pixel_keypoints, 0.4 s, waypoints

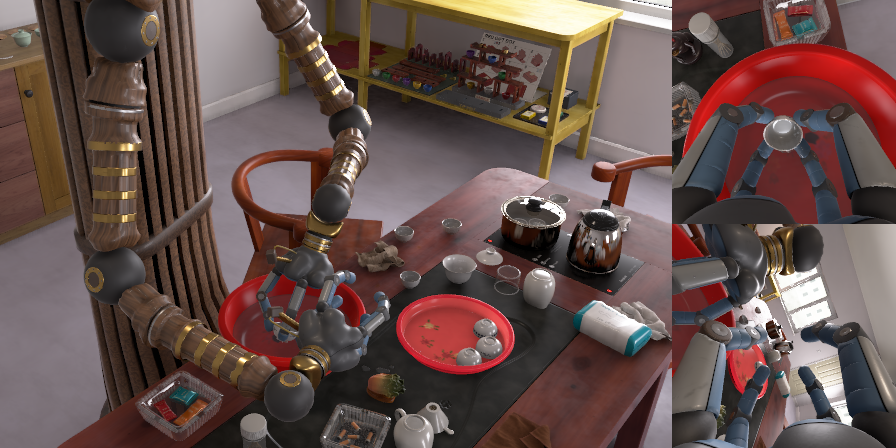R 40 148 1455, 41 -47 78, 85 -12 -52, 72, tips 0 -46 179, 46 0 179, 0 46 179, -45 0 179. L -106 221 1592, -34 94 6, -94 -34 -2, 46, tips 0 32 178, 34 1 179, 0 -33 179, -33 1 179. Base. Camera 1108, 2 -85 -52

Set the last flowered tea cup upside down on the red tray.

R494668500498615501541611499t500500500i500500500m500500500r500500500 L480552512443615483464633481t500497499i491499497m500509497r508499497 B500500500
